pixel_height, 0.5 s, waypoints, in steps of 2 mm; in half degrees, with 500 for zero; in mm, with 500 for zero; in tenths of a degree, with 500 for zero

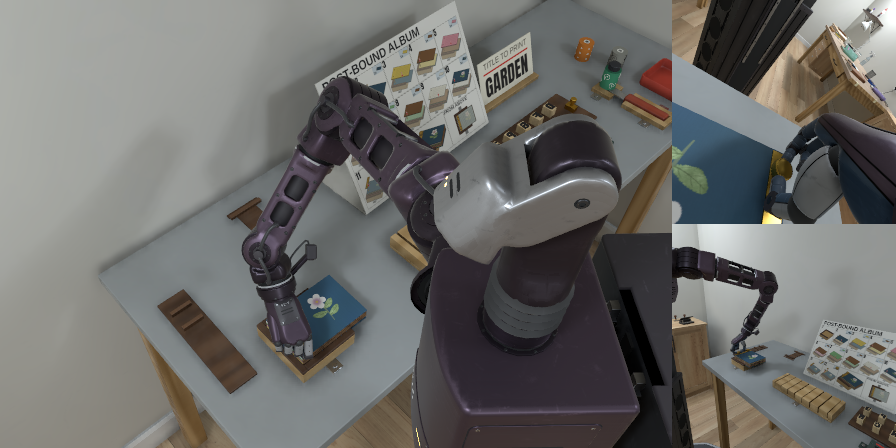R -65 1036 594, 0 100 0, 40 0 -91, 7, tips 15 24 90, 15 51 91, 6 37 56, -8 34 50, -17 33 46. Base. Camera 1895, 0 77 64, 100 0 0

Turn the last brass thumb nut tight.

R298344430499610501493t501506498i501494498m500501497r499501498l500501498
